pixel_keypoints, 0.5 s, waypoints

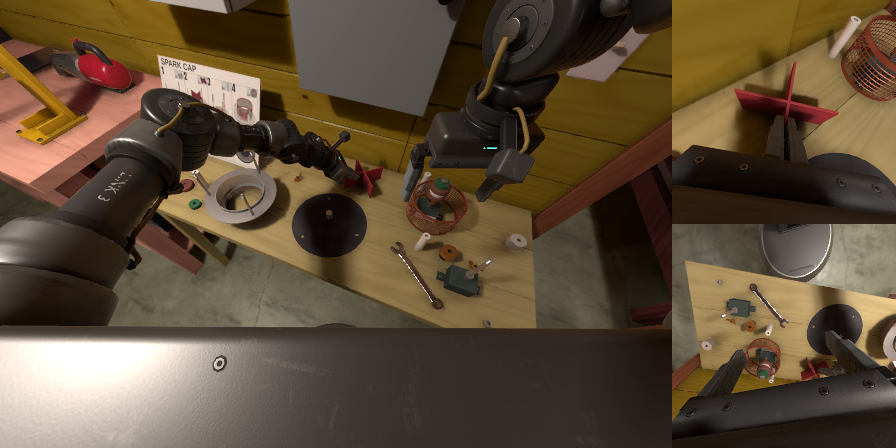R 172 -50 353, 0 52 85, -100 0 0, 110. L 65 -167 768, 67 18 72, 33 80 -50, 4. Base. Camera 619, 0 -53 -85

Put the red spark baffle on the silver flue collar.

R651349499 L479348274510379310509375304
